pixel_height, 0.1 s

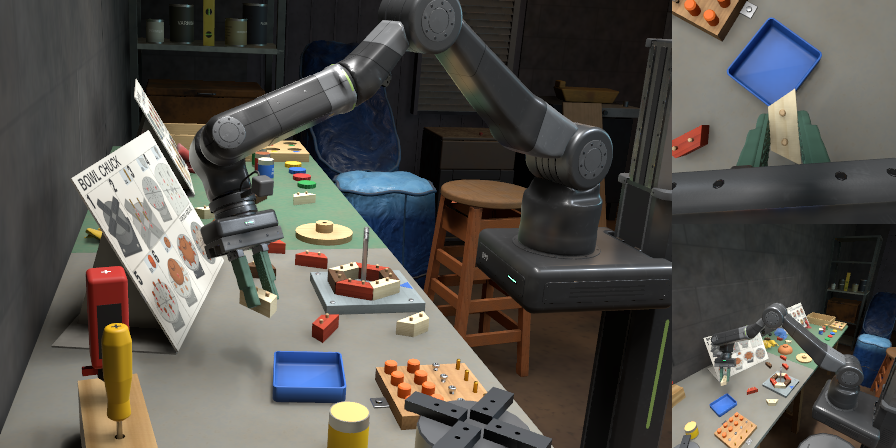R -87 419 1034, 35 87 -35, -70 -1 -72, 25. Base. Camera 527, 1 28 96, 100 -5 0

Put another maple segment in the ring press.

R289284108501471499475 B500500500
